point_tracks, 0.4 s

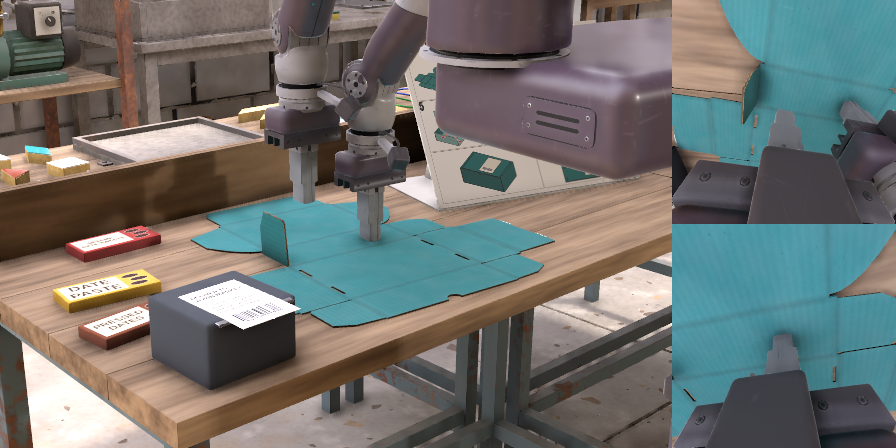R 50 11 1500, 1 95 31, 82 -19 54, 0. L -44 -43 1415, 1 95 31, 81 -19 56, 0. Base. Camera 493, 0 -95 -31
0: (369.4, 151.1, 1.462)
1: (363.6, 231.5, 1.494)
2: (374.4, 228.9, 1.505)
10: (301.4, 106.8, 1.379)
11: (308.9, 190.7, 1.421)
12: (297.1, 193.1, 1.410)
base: (0.000, 0.000, 0.000)

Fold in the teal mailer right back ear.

0: (386.2, 133.8, 1.475)
1: (380.0, 213.9, 1.507)
2: (390.6, 211.5, 1.517)
10: (309.0, 114.8, 1.381)
11: (330.3, 199.1, 1.419)
12: (290.2, 200.1, 1.416)
